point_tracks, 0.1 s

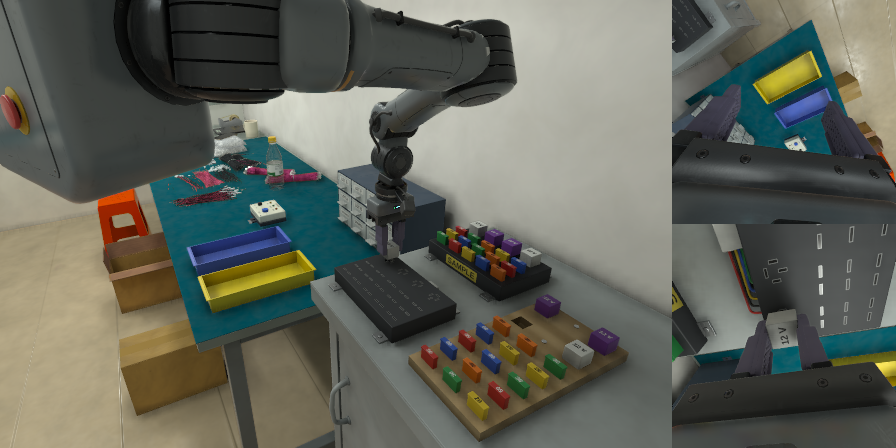R 123 51 970, 4 90 44, -89 22 -39, 31. L -248 -266 874, 3 90 44, -97 -7 23, 94. Base. Camera 550, -3 -90 -44
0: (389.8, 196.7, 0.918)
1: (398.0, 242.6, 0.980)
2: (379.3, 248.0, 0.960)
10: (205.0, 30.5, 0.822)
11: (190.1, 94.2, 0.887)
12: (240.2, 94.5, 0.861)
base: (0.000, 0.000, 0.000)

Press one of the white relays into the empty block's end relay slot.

0: (389.8, 200.0, 0.921)
1: (392.5, 247.1, 0.977)
2: (385.0, 249.3, 0.969)
10: (204.9, 30.6, 0.822)
11: (190.1, 94.3, 0.887)
12: (240.1, 94.5, 0.862)
